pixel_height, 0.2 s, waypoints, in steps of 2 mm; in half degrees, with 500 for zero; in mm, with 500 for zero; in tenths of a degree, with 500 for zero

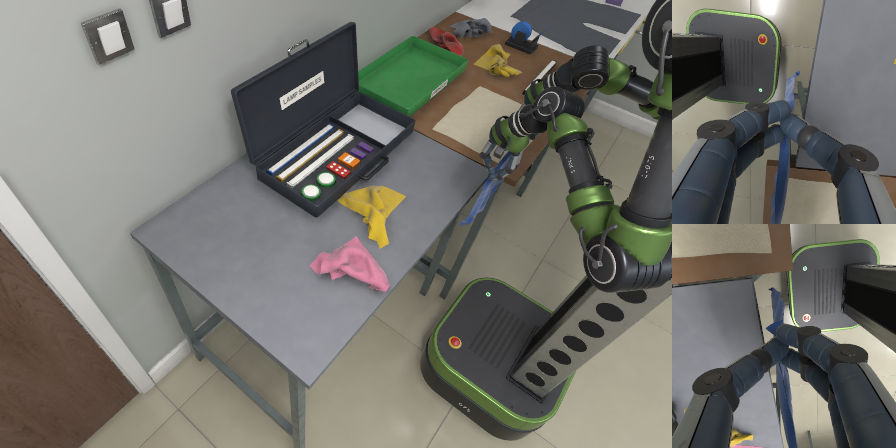R 574 755 972, 3 100 -2, 77 -4 -64, 0, tips 0 -5 146, 12 3 148, -12 3 147. L 443 756 810, 2 100 -2, -78 3 62, 0, tips 0 6 145, 12 -3 147, -12 -5 147. Base. Camera 1761, 4 77 63, 100 -5 0

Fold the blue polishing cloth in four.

R522139490500500500500t500513494i500489494m500489495 L490178490500500500501t500490495i500509496m500510496 B500500500
